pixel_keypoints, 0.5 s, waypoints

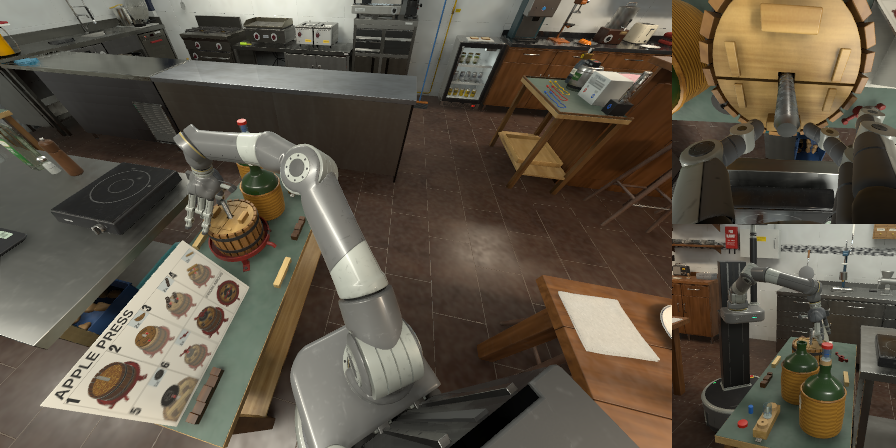R -466 -62 854, -23 60 77, -23 73 -64, 53, tips 0 -40 175, 30 105 172, 0 37 178, -30 104 173. Base. Camera 834, 0 -66 -75

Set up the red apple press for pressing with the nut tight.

R355409379381440404356462391t500490500i500518486m500510500r500519485 B500500500
